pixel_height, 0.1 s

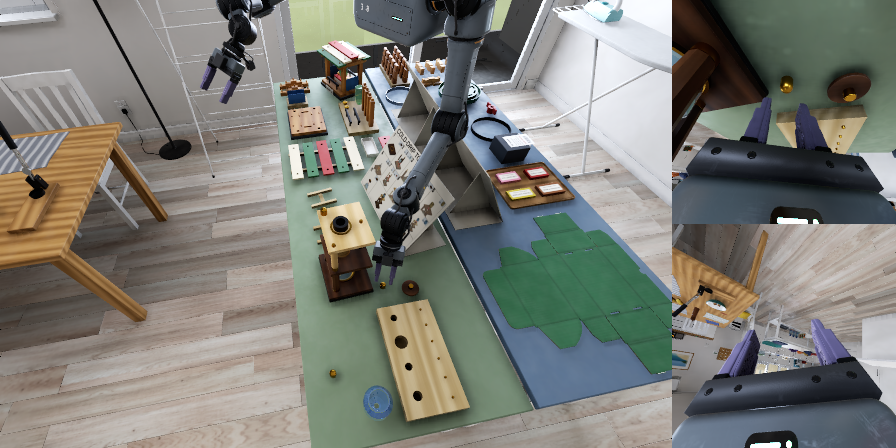R -414 507 965, -56 71 -43, 79 29 -54, 74. L 128 912 497, -11 91 -41, 96 0 -27, 36. Base. Camera 974, -3 78 62, 100 3 0

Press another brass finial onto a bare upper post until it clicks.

R214092467 L383279049501500500500 B500500500
